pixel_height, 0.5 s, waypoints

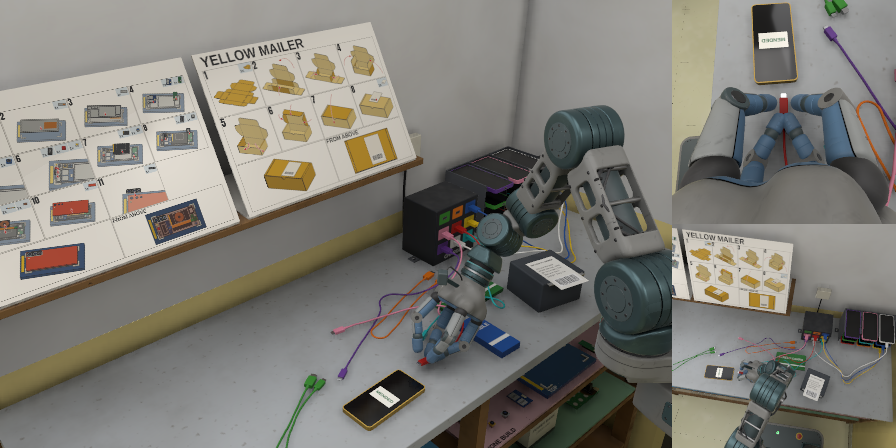R 174 822 1012, -52 76 -40, -1 46 89, 15, tips 0 -26 157, 26 0 158, 0 8 156, -9 0 156. Base. Camera 854, -1 47 88, 100 1 0

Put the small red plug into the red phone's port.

R447261200508531487485t500500500i500500500m499495497r507500496 B500500500
